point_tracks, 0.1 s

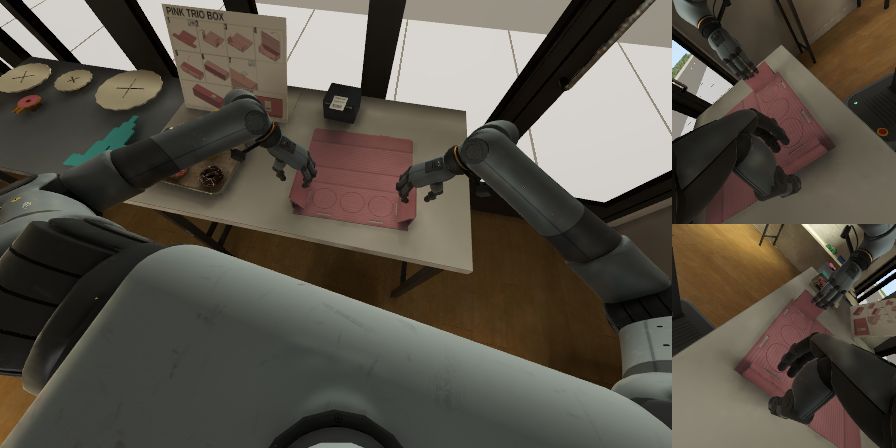R 225 -74 628, 12 43 90, -98 -10 18, 40, tips 16 19 123, 26 75 125, 6 76 124, -15 73 121. L -121 -129 655, -14 40 90, -98 -18 -7, 47, tips 17 -15 124, 26 -79 124, 6 -78 124, -15 -74 121. Base. Head 19 64. Camera 612, 0 -44 -90
0: (426.5, 168.7, 0.520)
1: (427.4, 197.3, 0.622)
2: (404.8, 195.6, 0.633)
3: (0.016, 0.019, 0.123)
4: (0.026, 0.075, 0.125)
5: (0.006, 0.076, 0.124)
6: (-0.015, 0.073, 0.121)
10: (291.6, 149.3, 0.546)
11: (281.5, 176.1, 0.652)
12: (304.6, 180.5, 0.657)
13: (0.017, -0.015, 0.124)
14: (0.026, -0.079, 0.124)
15: (0.006, -0.078, 0.124)
16: (-0.015, -0.074, 0.121)
base: (0.000, 0.000, 0.000)
head: (0.329, 1.119)

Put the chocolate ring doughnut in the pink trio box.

0: (446.6, 174.0, 0.496)
1: (439.1, 199.6, 0.606)
2: (415.6, 196.8, 0.611)
3: (0.016, 0.018, 0.123)
4: (0.026, 0.076, 0.125)
6: (-0.015, 0.076, 0.121)
10: (279.9, 142.2, 0.534)
11: (265.9, 173.1, 0.635)
12: (301.0, 174.0, 0.649)
13: (0.017, 0.003, 0.124)
14: (0.028, -0.095, 0.124)
15: (0.006, -0.096, 0.124)
16: (-0.017, -0.094, 0.121)
